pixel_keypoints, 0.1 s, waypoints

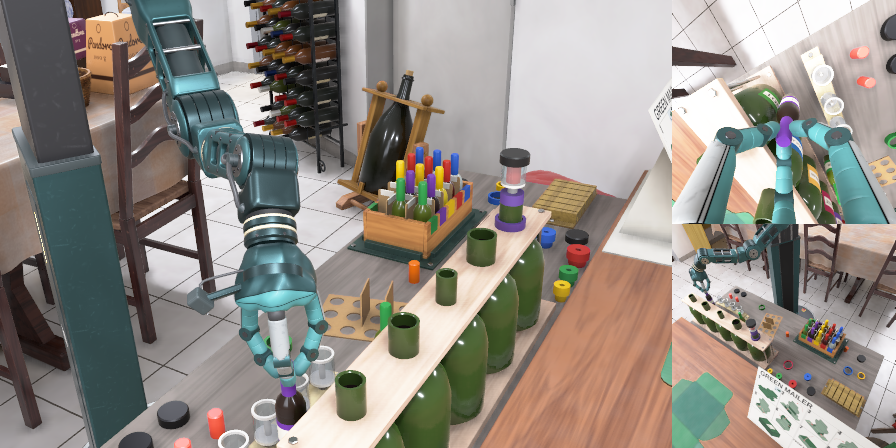R -56 170 874, 10 93 35, -3 -35 94, 11, tips 0 -14 152, 14 8 152, -10 6 151. Base. Camera 751, -4 -90 -44

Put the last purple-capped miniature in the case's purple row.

R447501529462646532460631527t500521487i472484480m525486481 B500500500
